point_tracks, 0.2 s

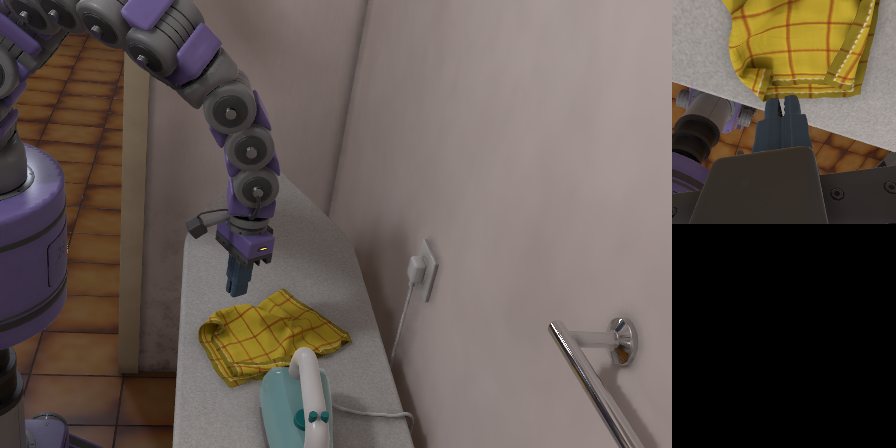R -168 106 1253, -20 84 50, 63 50 -60, 3. Base. Camera 1742, 16 -85 -49
0: (245.5, 226.2, 1.193)
1: (232.2, 281.8, 1.260)
2: (239.8, 289.4, 1.246)
base: (0.000, 0.000, 0.000)

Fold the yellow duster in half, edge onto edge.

0: (249.9, 251.2, 1.208)
1: (238.3, 306.0, 1.273)
2: (245.6, 312.4, 1.262)
